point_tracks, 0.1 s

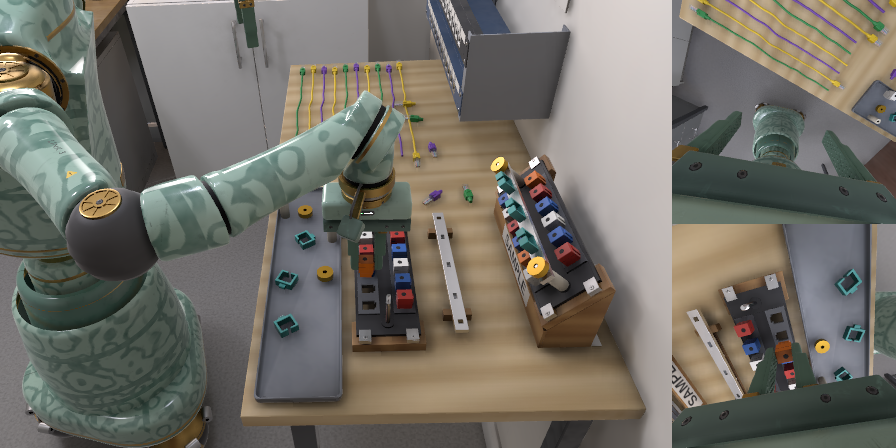R 43 49 761, 4 74 67, -100 1 5, 22. L -167 -368 1018, 4 74 67, 27 63 -72, 110. Camera 625, -4 -74 -67
0: (365.7, 191.3, 0.680)
1: (380.4, 258.1, 0.760)
2: (350.7, 258.3, 0.761)
10: (235.7, -41.4, 0.938)
11: (251.7, 40.5, 0.971)
12: (241.0, 14.7, 1.065)

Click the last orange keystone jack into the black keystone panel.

0: (367.8, 202.1, 0.687)
1: (374.6, 267.6, 0.767)
2: (360.2, 267.9, 0.767)
10: (235.7, -41.3, 0.938)
11: (251.7, 40.5, 0.971)
12: (241.0, 14.7, 1.065)
